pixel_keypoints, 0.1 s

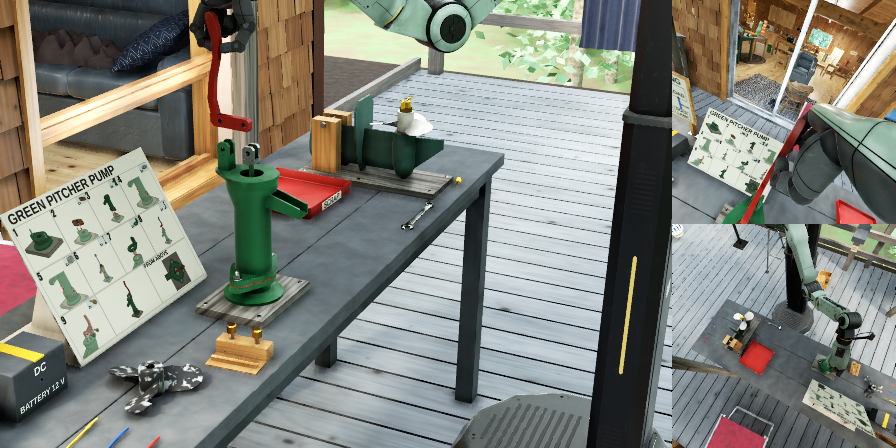R -218 -316 2026, -18 97 16, -91 -22 36, 2, tips 25 42 129, 24 71 130, 8 54 76, -14 52 67. Base. Camera 1761, 1 -92 -38

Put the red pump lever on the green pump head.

R394152501388249502380246501t504517490i503484491m500500500r500500500
